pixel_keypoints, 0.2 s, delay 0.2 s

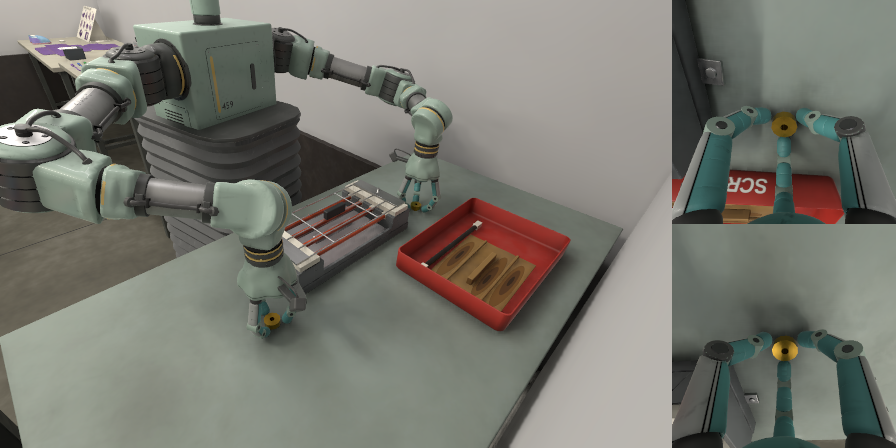R -115 170 629, -3 81 58, -99 7 -15, 36, tips 0 -24 147, 23 13 147, -23 14 146. L 223 -56 966, -2 82 58, 17 -57 81, 35, tips 0 25 147, 22 -13 147, -23 -13 147. Base. Camera 525, 3 -81 -58

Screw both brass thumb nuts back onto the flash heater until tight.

R430566500447636498424640501t500506500i496499500m507495500 L586410500578464490579472510t500495500i496503500m507505500 B500500500
